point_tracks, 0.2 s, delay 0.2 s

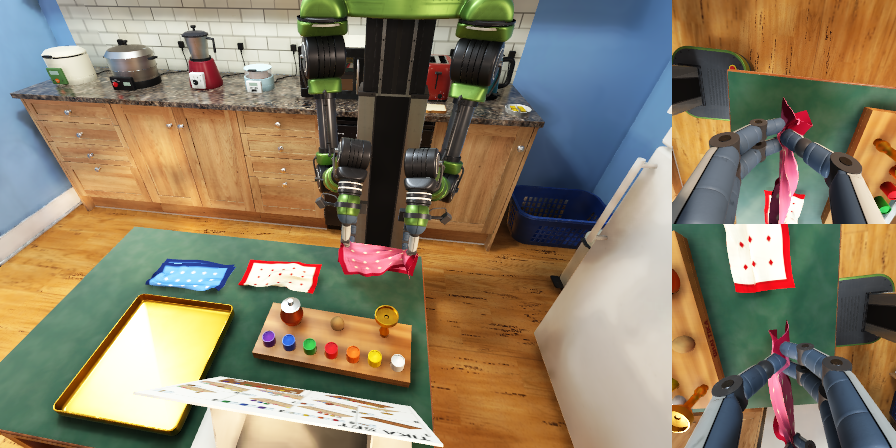R 31 45 892, 0 78 63, 16 -62 77, 0, tips 0 -6 146, 12 4 146, -12 3 148. L 197 71 879, 0 78 63, -14 62 -77, 0, tips 0 5 141, 12 -7 145, -12 -7 144. Base. Camera 1534, 0 -78 -63
0: (347.7, 203.8, 0.817)
1: (345.9, 242.1, 0.884)
2: (346.9, 237.3, 0.900)
3: (0.000, -0.006, 0.146)
4: (0.012, 0.004, 0.146)
5: (-0.012, 0.003, 0.148)
10: (415.5, 214.0, 0.804)
11: (408.6, 252.1, 0.872)
12: (408.4, 247.0, 0.887)
13: (0.000, 0.005, 0.141)
14: (0.012, -0.007, 0.145)
15: (-0.012, -0.007, 0.144)
base: (0.000, 0.000, 0.000)

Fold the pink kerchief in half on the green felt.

0: (349.0, 196.6, 0.841)
1: (347.2, 234.4, 0.909)
2: (348.1, 229.8, 0.925)
3: (0.000, 0.022, 0.128)
4: (0.012, -0.016, 0.135)
5: (-0.012, -0.020, 0.134)
10: (415.0, 207.0, 0.825)
11: (408.4, 244.7, 0.893)
12: (408.2, 239.8, 0.909)
13: (0.000, -0.012, 0.132)
14: (0.012, 0.009, 0.137)
15: (-0.012, 0.009, 0.136)
